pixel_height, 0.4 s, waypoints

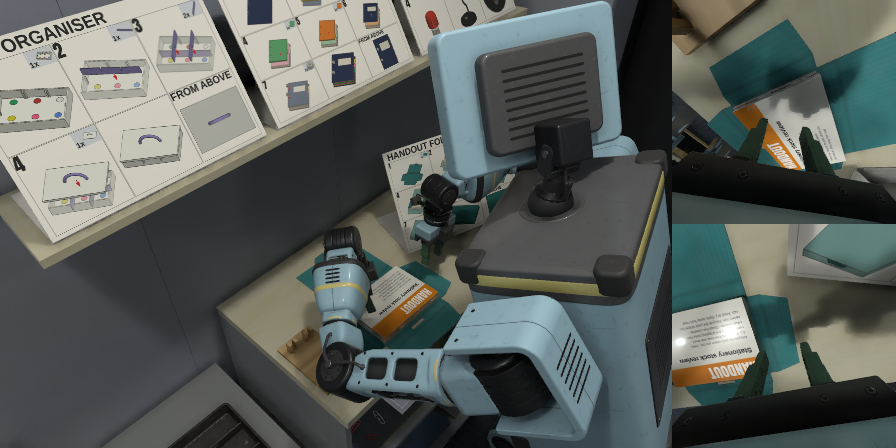R 196 990 1053, -4 100 -4, 71 6 70, 45. L 20 995 907, 26 96 3, -9 0 100, 45. Base. Camera 1063, -4 63 77, 100 6 0

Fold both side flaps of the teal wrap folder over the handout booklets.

R431255073 L359310069508550514500 B500500500
